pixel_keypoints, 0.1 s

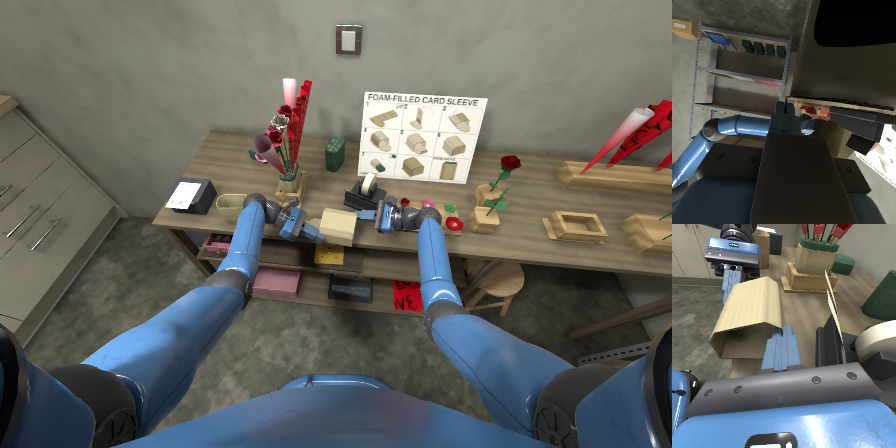R 71 -28 879, -89 -7 45, 22 -93 29, 2. L -51 41 863, 86 44 26, 23 -79 57, 2. Base. Head 0 54. Camera 754, 0 -58 -81

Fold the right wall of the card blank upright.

R556489511520491509521487508 L450494501483516497483520503 B500500500 E499500
